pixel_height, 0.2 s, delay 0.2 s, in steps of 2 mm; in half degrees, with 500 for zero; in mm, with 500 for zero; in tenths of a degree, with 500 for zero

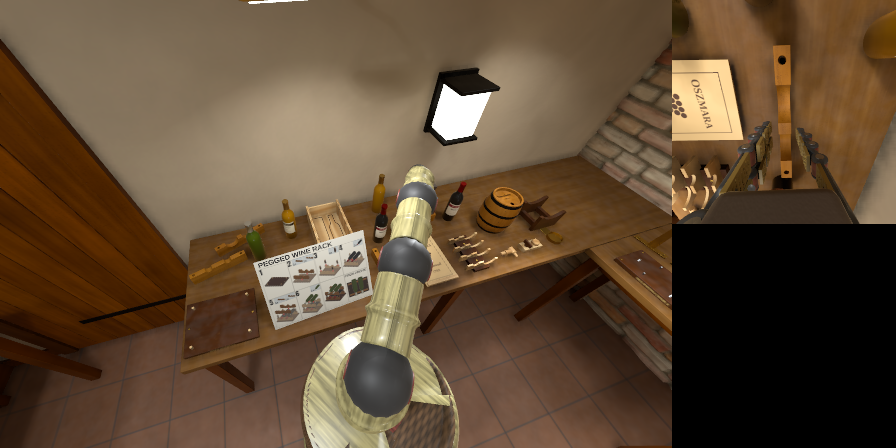R 396 970 883, 20 98 6, -32 1 95, 38. Base. Camera 1868, 0 76 65, 100 0 0

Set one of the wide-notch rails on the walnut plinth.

R413219429501500500462
